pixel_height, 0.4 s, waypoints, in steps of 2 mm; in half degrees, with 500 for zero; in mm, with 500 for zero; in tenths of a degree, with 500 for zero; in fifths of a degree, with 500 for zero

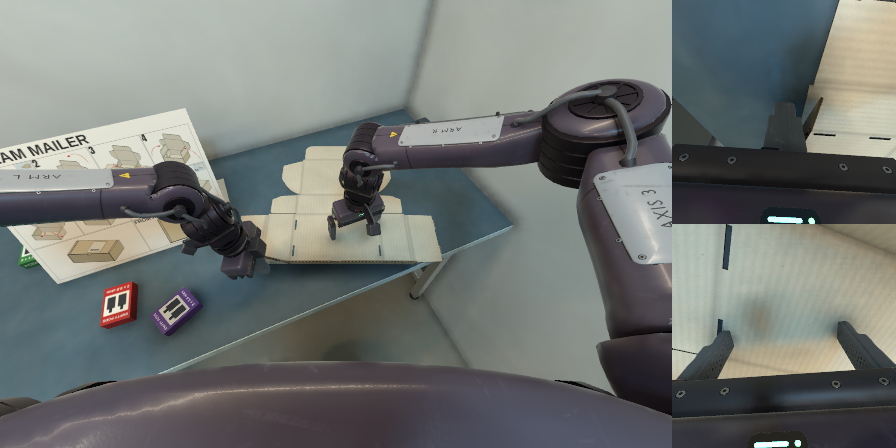R 48 598 389, -3 100 7, -93 0 -38, 110. L -168 582 265, 26 97 0, 0 0 100, 0. Base. Head 0 56. Camera 1413, 0 83 56, 100 0 0

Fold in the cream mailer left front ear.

R352229402500500500501 L283242418 B500500500
